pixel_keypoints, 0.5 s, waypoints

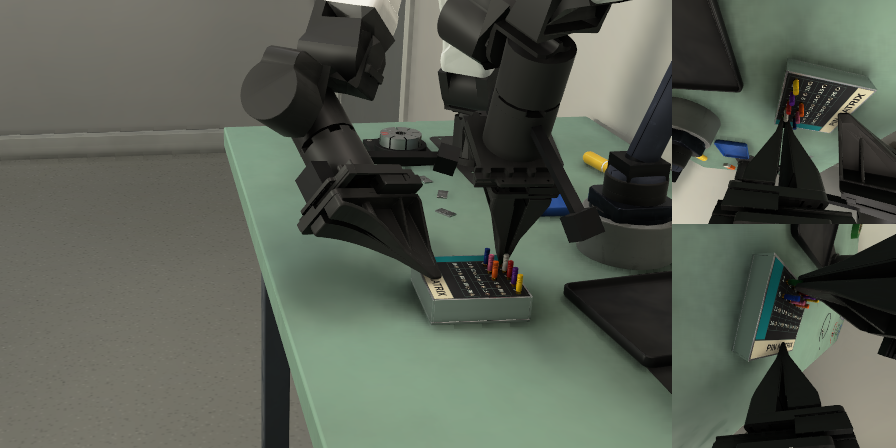R 86 40 850, 41 80 -43, 52 -60 -61, 0. L 155 21 866, -9 71 70, -99 1 -13, 4. Camera 397, 3 -92 -39

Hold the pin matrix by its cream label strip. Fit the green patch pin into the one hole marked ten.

R535409500 L698362492658512494677513493
